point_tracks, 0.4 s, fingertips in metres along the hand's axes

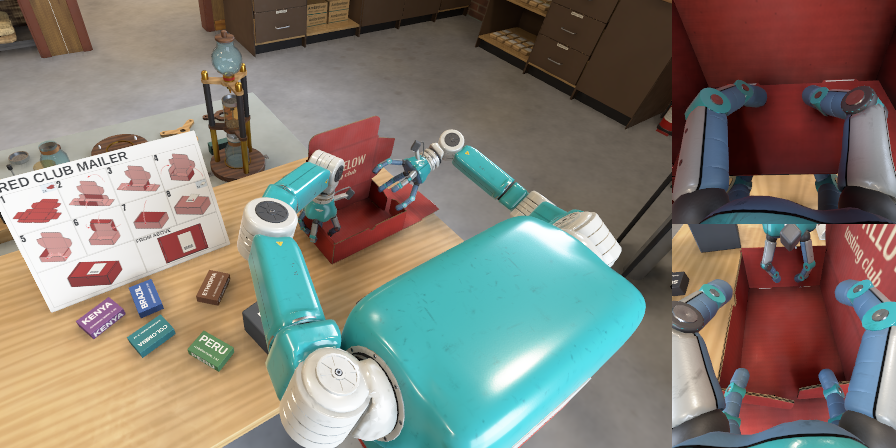R 142 -96 1158, -81 57 -11, -19 -8 98, 105, tips 0 -59 123, 59 0 123, 0 59 123, -59 0 124. L -51 23 1127, -13 71 69, 97 25 -7, 38, tips 0 29 123, 28 0 122, 0 -22 121, -21 0 121. Base. Camera 861, 8 -70 -71
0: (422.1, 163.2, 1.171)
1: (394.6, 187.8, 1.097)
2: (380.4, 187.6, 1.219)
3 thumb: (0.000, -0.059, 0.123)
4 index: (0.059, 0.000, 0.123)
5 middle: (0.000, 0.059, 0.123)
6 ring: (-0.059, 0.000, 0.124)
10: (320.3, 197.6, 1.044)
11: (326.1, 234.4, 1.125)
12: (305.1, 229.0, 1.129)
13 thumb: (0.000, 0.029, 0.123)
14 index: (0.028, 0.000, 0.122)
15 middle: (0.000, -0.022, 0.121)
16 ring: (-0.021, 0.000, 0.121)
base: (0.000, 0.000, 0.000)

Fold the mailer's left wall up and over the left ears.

0: (420.9, 169.2, 1.184)
1: (394.1, 193.9, 1.107)
2: (379.3, 192.9, 1.235)
3 thumb: (0.000, -0.059, 0.122)
4 index: (0.059, 0.000, 0.122)
5 middle: (0.000, 0.065, 0.123)
6 ring: (-0.082, 0.000, 0.115)
10: (316.5, 200.0, 1.048)
11: (320.5, 235.4, 1.130)
12: (305.8, 232.0, 1.133)
13 thumb: (0.000, 0.022, 0.121)
14 index: (0.019, 0.001, 0.120)
15 middle: (0.000, -0.019, 0.120)
16 ring: (-0.017, 0.000, 0.120)
